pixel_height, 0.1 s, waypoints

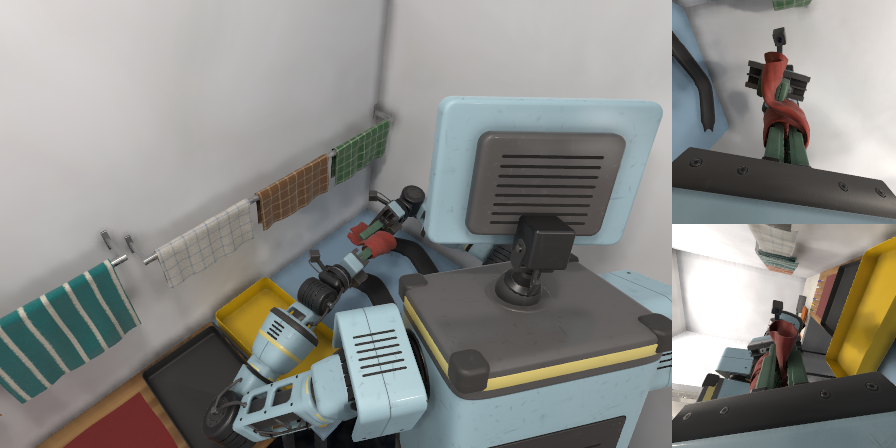R 89 800 772, -70 1 -71, -29 91 29, 10. L 114 794 729, 67 1 75, 29 -92 -25, 4. Base. Camera 1099, 2 70 72, 100 -2 0

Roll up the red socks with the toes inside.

R362236300500500501499 L372247307486500485501 B500500500
